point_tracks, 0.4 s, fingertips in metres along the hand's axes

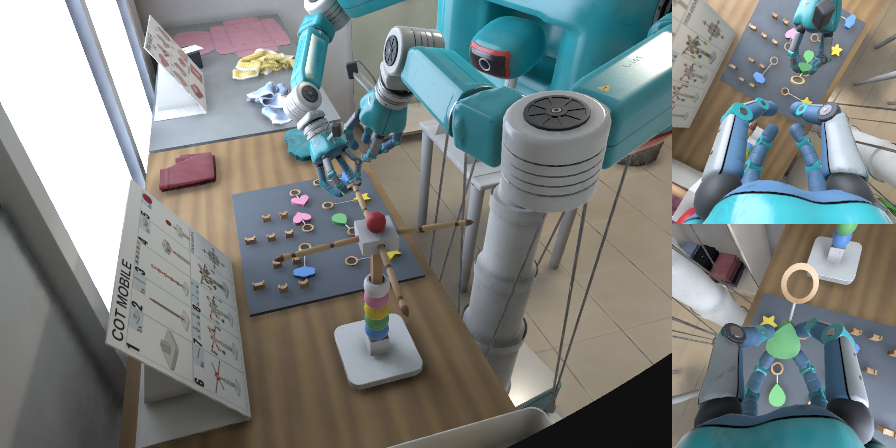R 27 -81 1063, 48 88 -4, -79 45 41, 33, tips 0 -23 122, 24 0 122, 0 24 122, -24 0 123. L 54 -138 867, -26 49 83, 6 -85 52, 24, tips 0 19 123, 19 0 123, 0 -18 123, -19 0 123. Base. Camera 771, -6 -78 -62
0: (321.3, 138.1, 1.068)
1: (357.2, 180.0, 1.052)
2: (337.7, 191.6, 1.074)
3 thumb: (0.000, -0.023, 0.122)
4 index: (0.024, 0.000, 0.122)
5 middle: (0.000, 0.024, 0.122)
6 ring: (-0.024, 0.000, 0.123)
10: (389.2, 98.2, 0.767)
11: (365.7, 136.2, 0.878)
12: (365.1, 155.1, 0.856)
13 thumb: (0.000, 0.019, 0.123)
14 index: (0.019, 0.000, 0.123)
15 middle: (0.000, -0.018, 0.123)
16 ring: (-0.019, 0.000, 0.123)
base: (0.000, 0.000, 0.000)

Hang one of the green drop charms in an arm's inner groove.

0: (316.5, 131.9, 1.057)
1: (355.7, 169.4, 1.032)
2: (341.0, 180.1, 1.033)
3 thumb: (0.000, -0.016, 0.119)
4 index: (0.012, 0.000, 0.117)
5 middle: (0.000, 0.013, 0.118)
6 ring: (-0.012, 0.000, 0.117)
10: (398.3, 101.9, 0.817)
11: (374.0, 133.2, 0.931)
12: (371.7, 151.5, 0.910)
15 middle: (0.000, -0.019, 0.123)
